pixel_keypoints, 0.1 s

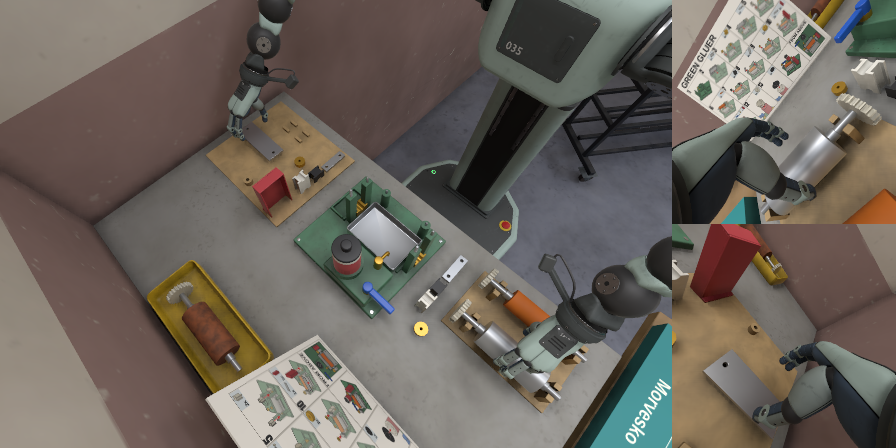R -209 -242 832, 3 42 91, -72 64 -27, 63, tips 13 1 104, 20 77 105, 5 78 105, -9 34 55. L 314 218 583, 3 43 90, 73 -63 27, 66, tips 13 0 105, 20 -78 106, 6 -79 105, -8 -34 55. Base. Camera 715, -5 -43 -90

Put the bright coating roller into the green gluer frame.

R402298500428342499404367501t500499500i500500500m500500500r500500500 L707675542686659535656714534t500499500i500500500m500499500r500500500
